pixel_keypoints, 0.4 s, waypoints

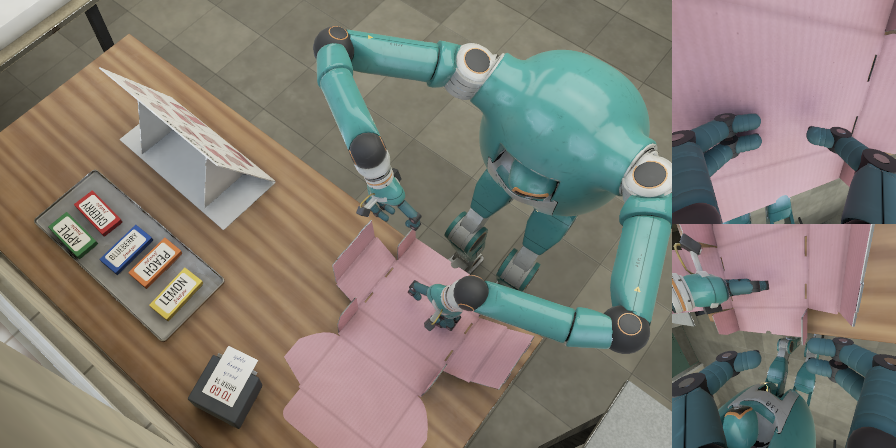R 144 -6 1449, 34 60 72, -70 -35 62, 44, tips 0 -31 129, 12 30 130, -12 30 130. L 216 198 1541, -27 24 93, -73 -68 -4, 44, tips 0 31 129, 12 -30 131, -12 -30 130. Base. Camera 1479, -1 -45 -89

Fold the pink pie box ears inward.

R581442543609494540587478543t500500500i500500500m500500500 L608617511576609510599640511t500500501i500491505m500487507 B501500500
